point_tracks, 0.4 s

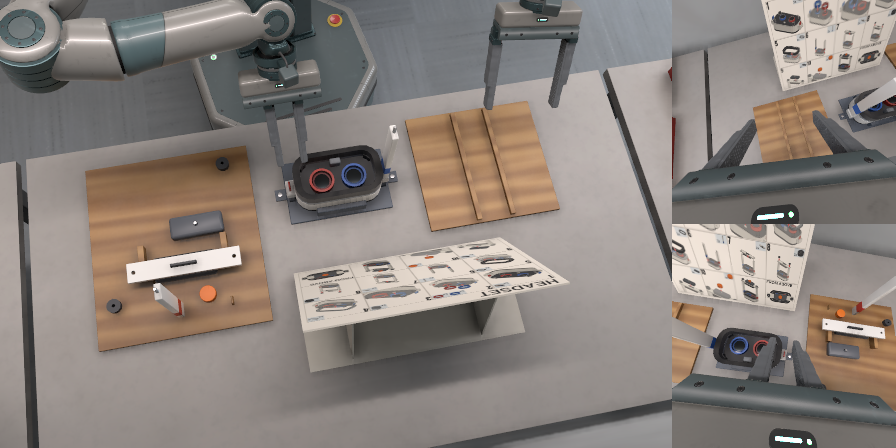R -79 -121 1130, 9 76 65, -98 18 -8, 31. L 326 -218 1118, 0 79 61, -100 4 -4, 105. Camera 1218, 2 -30 -95
0: (280.8, 94.6, 1.052)
1: (304.4, 152.3, 1.132)
2: (276.2, 157.1, 1.128)
10: (533.1, 32.4, 1.045)
11: (485.3, 100.0, 1.116)
12: (555.5, 97.9, 1.121)

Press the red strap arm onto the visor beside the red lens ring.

0: (212.0, 147.6, 1.034)
1: (242.2, 202.1, 1.113)
2: (210.5, 207.6, 1.109)
10: (532.6, 32.6, 1.045)
11: (484.8, 100.1, 1.116)
12: (555.0, 98.1, 1.121)
